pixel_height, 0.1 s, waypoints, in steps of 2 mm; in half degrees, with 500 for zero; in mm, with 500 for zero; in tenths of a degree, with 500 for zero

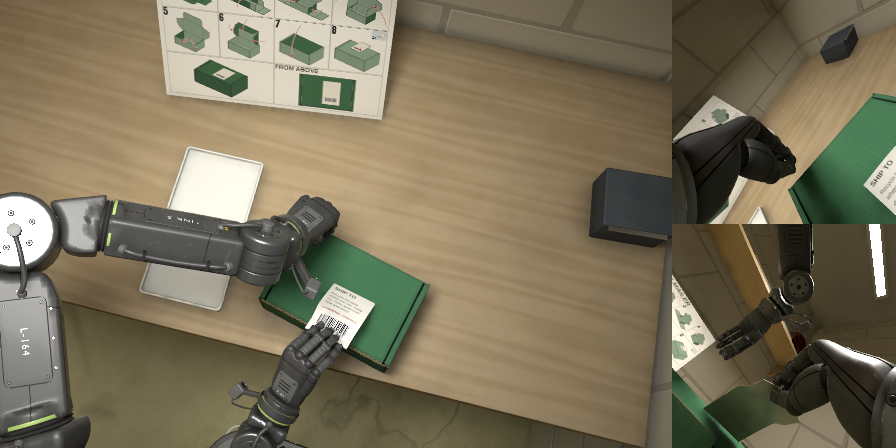R -17 1067 187, 62 25 74, 3 -95 30, 0, tips 13 29 104, 20 38 104, 3 38 105, -11 38 102, -24 40 92. L -17 1058 338, 6 100 7, -62 9 -78, 0, tips 12 -35 104, 18 -43 106, 4 -41 105, -11 -42 102, -23 -44 92. Base. Camera 2043, 0 95 32, 100 0 0

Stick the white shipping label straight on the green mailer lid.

R325308484501501501501t501513496i496491496m501495497r500500500l500500500 L323233493500500500500t501496499i500504499m500501500r500500500l500500500 B500500500
